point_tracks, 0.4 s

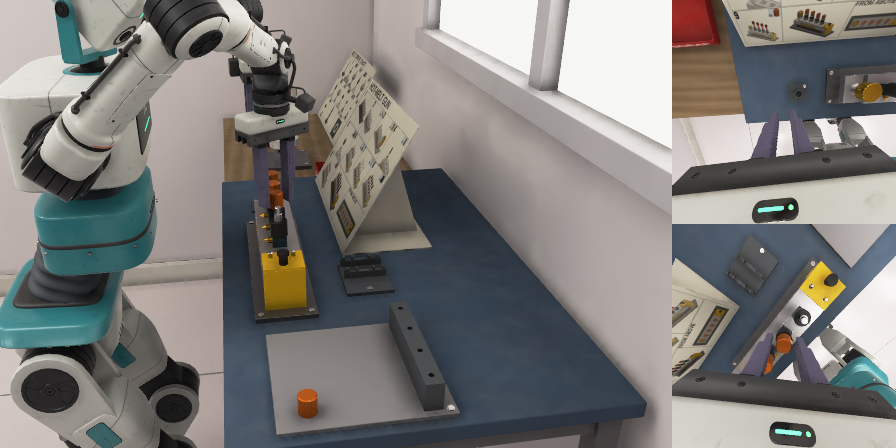R -112 -50 1230, 1 90 43, -77 28 -58, 42. L -194 -227 1538, 1 91 42, 23 41 -88, 21. Base. Camera 627, -1 -90 -43
0: (272.0, 134.6, 1.178)
1: (288.5, 192.2, 1.248)
2: (261.3, 200.7, 1.212)
10: (248.8, 74.3, 1.487)
11: (253.2, 128.2, 1.520)
12: (251.1, 123.4, 1.556)
base: (0.000, 0.000, 0.000)

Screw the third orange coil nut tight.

0: (271.2, 134.5, 1.179)
1: (281.1, 190.7, 1.254)
2: (268.4, 201.9, 1.206)
10: (248.8, 74.3, 1.487)
11: (253.2, 128.2, 1.520)
12: (251.0, 123.4, 1.556)
